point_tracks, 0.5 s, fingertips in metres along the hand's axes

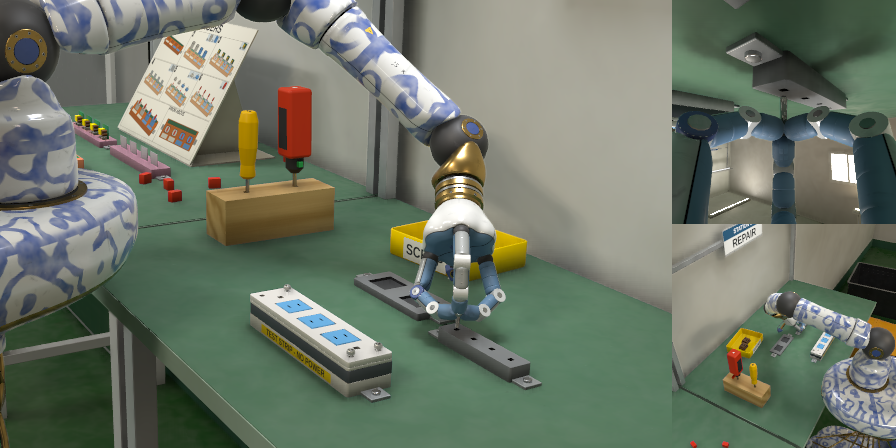R 141 106 1149, -7 83 -55, 85 -24 -47, 2, tips 0 -9 132, 7 5 132, -8 4 132. Base. Camera 467, 3 -96 -28
0: (458.0, 228.0, 1.215)
1: (449.3, 317.4, 1.154)
2: (466.7, 313.6, 1.144)
3 thumb: (0.000, -0.009, 0.132)
4 index: (0.007, 0.005, 0.132)
5 middle: (-0.008, 0.004, 0.132)
base: (0.000, 0.000, 0.000)

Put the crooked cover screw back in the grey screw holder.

0: (457.4, 231.8, 1.221)
1: (449.5, 320.8, 1.159)
2: (465.3, 317.3, 1.150)
3 thumb: (0.000, -0.005, 0.130)
4 index: (0.002, 0.002, 0.128)
5 middle: (-0.001, 0.001, 0.127)
